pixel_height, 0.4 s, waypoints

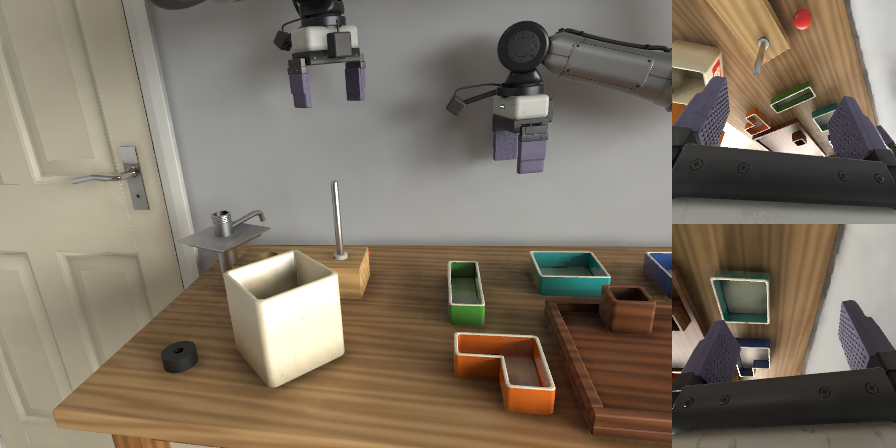R 287 172 748, 0 100 0, -2 0 100, 94. L -14 48 767, 0 100 0, 81 0 58, 94. Base. Camera 361, -3 33 94, 100 8 0

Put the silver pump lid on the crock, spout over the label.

R516161183 L329100306 B500500500
